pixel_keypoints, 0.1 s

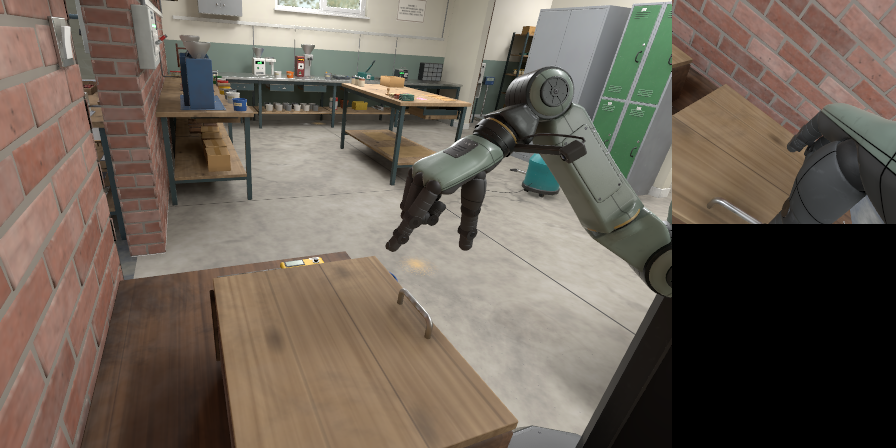R 144 26 574, -19 90 39, -92 -2 -39, 81, tips 19 -13 147, 19 121 150, 8 53 89, -14 49 79. Camera 568, 6 -90 -43

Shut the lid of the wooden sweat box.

done
